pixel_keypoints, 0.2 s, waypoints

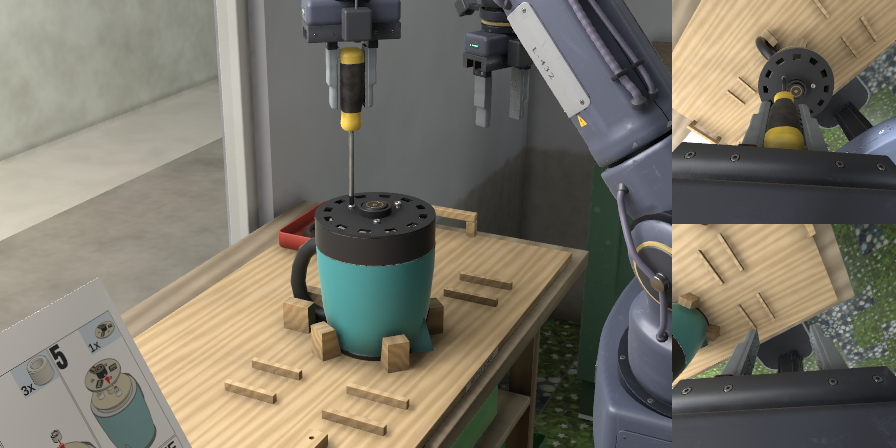R 235 -158 1437, 2 93 37, 80 -23 55, 56. L 19 -155 1220, 1 92 38, 98 -8 16, 29. Base. Camera 652, -2 -93 -38

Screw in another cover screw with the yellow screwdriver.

R666210500 L512168502522316495506314507 B500500500
